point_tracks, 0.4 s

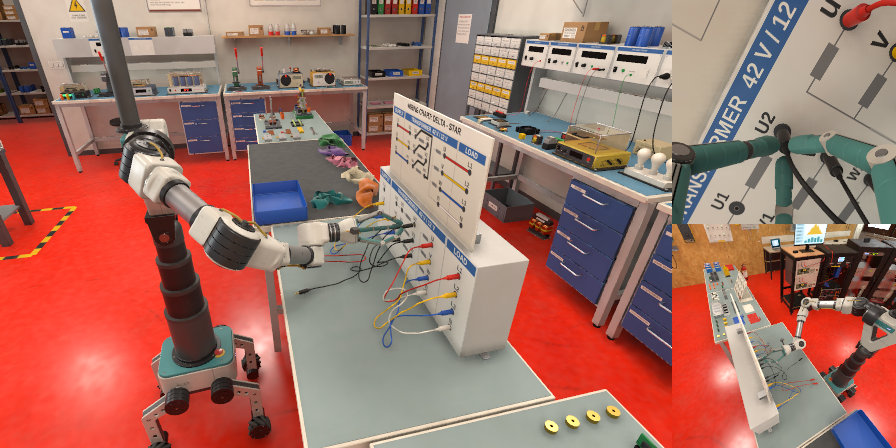R 205 8 1229, 98 -9 20, -2 88 47, 9, tips 0 -11 199, 9 6 199, -10 5 199. Base. Camera 1619, -1 -88 -48
0: (362.6, 228.8, 1.205)
1: (398.6, 221.6, 1.222)
2: (397.7, 229.5, 1.236)
3: (0.000, -0.011, 0.199)
4: (0.009, 0.006, 0.199)
5: (-0.010, 0.005, 0.199)
base: (0.000, 0.000, 0.000)

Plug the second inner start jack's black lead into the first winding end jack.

0: (365.9, 227.5, 1.205)
1: (401.8, 221.1, 1.223)
2: (401.1, 227.5, 1.234)
3: (0.000, -0.004, 0.199)
4: (0.009, 0.005, 0.199)
5: (-0.009, 0.005, 0.199)
